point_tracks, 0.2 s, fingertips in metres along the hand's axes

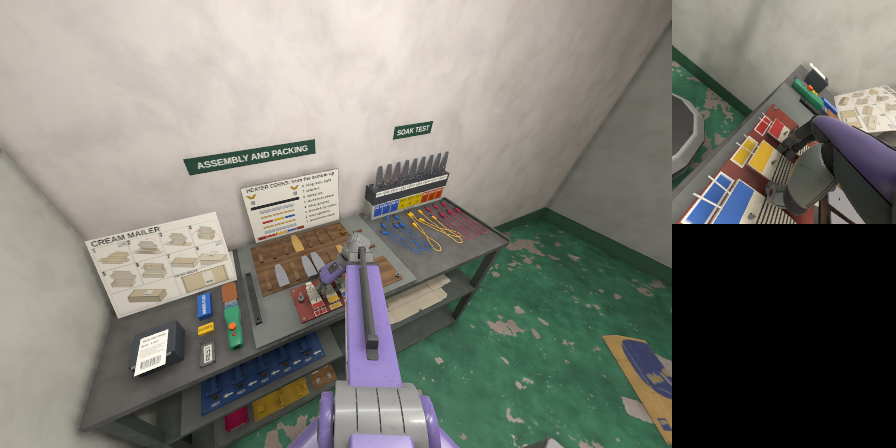R -23 262 911, -4 78 62, -91 23 -35, 41, tips 15 19 122, 24 74 123, 6 75 123, -8 29 71, -18 31 63. Base. Camera 1618, 0 -78 -62
0: (329.8, 270.1, 0.836)
1: (336.2, 287.8, 0.921)
2: (321.8, 293.0, 0.900)
3 thumb: (0.015, 0.019, 0.122)
4 index: (0.024, 0.074, 0.123)
5 middle: (0.006, 0.075, 0.123)
6 ring: (-0.008, 0.029, 0.071)
7 little: (-0.018, 0.031, 0.063)
base: (0.000, 0.000, 0.000)

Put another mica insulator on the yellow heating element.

0: (328.6, 265.6, 0.832)
1: (335.6, 283.7, 0.918)
2: (320.2, 289.1, 0.896)
3 thumb: (0.015, 0.016, 0.122)
4 index: (0.024, 0.076, 0.123)
5 middle: (0.006, 0.077, 0.123)
7 little: (-0.017, 0.031, 0.063)
